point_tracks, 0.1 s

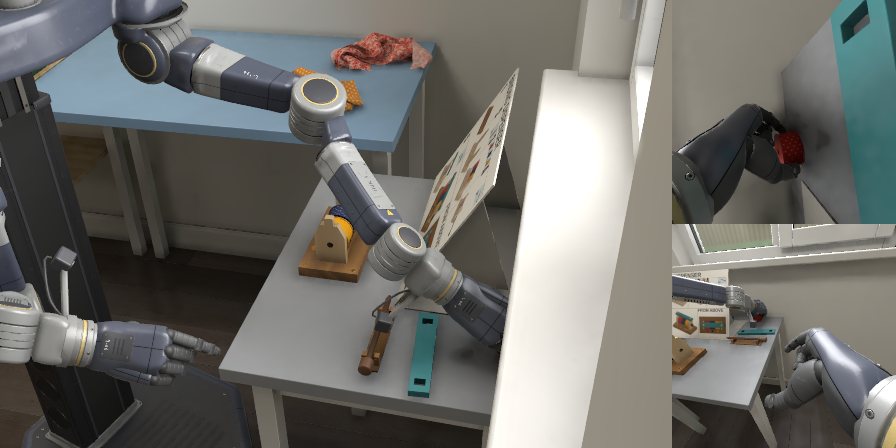R -209 171 1102, 45 24 86, 88 3 -47, 53, tips 15 0 124, 15 93 125, 6 43 74, -10 41 66, -21 40 59. L 273 181 1240, 65 35 67, -49 -47 73, 34, tips 15 -11 124, 16 -77 125, 6 -44 68, -10 -40 60, -21 -40 54. Base. Camera 895, -5 -82 -57
0: (125.9, 336.2, 0.999)
1: (164.1, 343.4, 1.120)
2: (205.7, 348.8, 1.085)
3: (0.015, 0.000, 0.124)
4: (0.015, 0.093, 0.125)
5: (0.006, 0.043, 0.074)
6: (-0.010, 0.041, 0.066)
7: (-0.021, 0.040, 0.059)
10: (468.0, 317.5, 1.159)
11: (498.1, 328.6, 1.260)
12: (520.7, 348.8, 1.220)
13: (0.015, -0.011, 0.124)
14: (0.016, -0.077, 0.125)
15: (0.006, -0.044, 0.068)
16: (-0.010, -0.040, 0.060)
17: (-0.021, -0.040, 0.054)
base: (0.000, 0.000, 0.000)

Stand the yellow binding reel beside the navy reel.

0: (126.0, 336.1, 0.999)
1: (164.2, 343.3, 1.120)
2: (205.7, 348.7, 1.085)
5: (0.006, 0.044, 0.073)
6: (-0.010, 0.040, 0.065)
10: (467.3, 305.5, 1.149)
11: (500.0, 321.6, 1.244)
12: (516.6, 336.1, 1.215)
13: (0.016, -0.029, 0.122)
14: (0.017, -0.061, 0.122)
15: (0.006, -0.044, 0.066)
16: (-0.010, -0.041, 0.058)
17: (-0.021, -0.040, 0.053)
